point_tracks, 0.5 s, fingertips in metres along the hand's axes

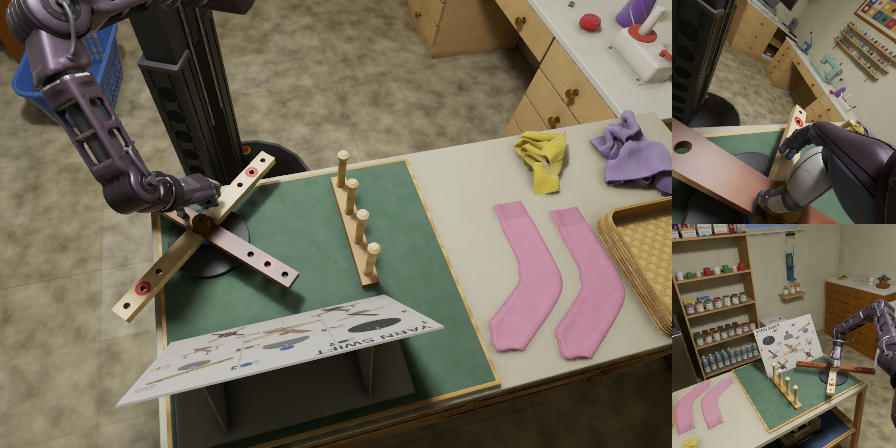R -272 -34 861, -4 51 86, 62 -66 42, 50, tips 17 7 104, 20 70 105, 5 69 105, -8 33 56, -18 33 50. Base. Camera 1678, 4 -51 -86
0: (183.1, 168.8, 0.758)
1: (185.6, 217.4, 0.846)
2: (211.9, 194.8, 0.876)
3 thumb: (0.017, 0.007, 0.104)
4 index: (0.020, 0.070, 0.105)
5 middle: (0.005, 0.069, 0.105)
6 ring: (-0.008, 0.033, 0.056)
7 little: (-0.018, 0.033, 0.050)
base: (0.000, 0.000, 0.000)

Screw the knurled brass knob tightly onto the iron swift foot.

0: (184.7, 184.1, 0.743)
1: (187.4, 231.4, 0.832)
2: (213.4, 208.5, 0.861)
3 thumb: (0.014, 0.009, 0.104)
5 middle: (0.005, 0.070, 0.105)
6 ring: (-0.008, 0.034, 0.056)
7 little: (-0.017, 0.033, 0.050)
